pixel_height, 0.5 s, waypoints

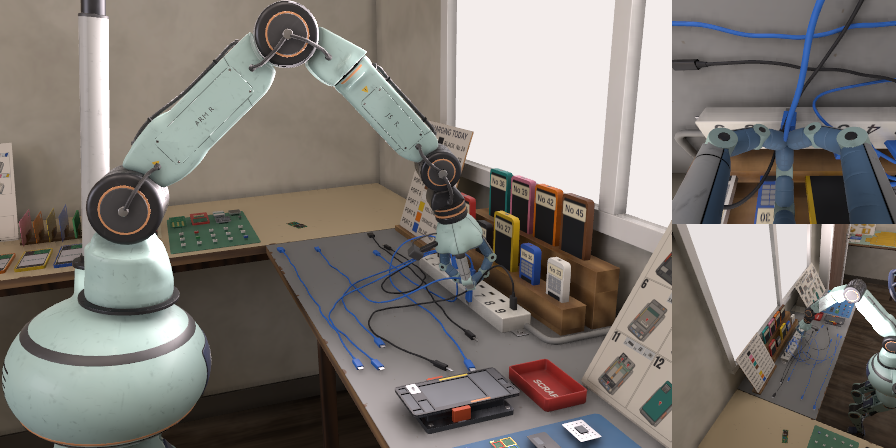R 244 461 1097, 29 95 9, 21 -15 97, 0, tips 0 -5 133, 8 6 132, -7 5 132. Base. Camera 515, -1 29 96, 100 4 0

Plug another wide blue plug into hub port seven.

R472274075494500524500t500504497i497497497m502498498 B500500500
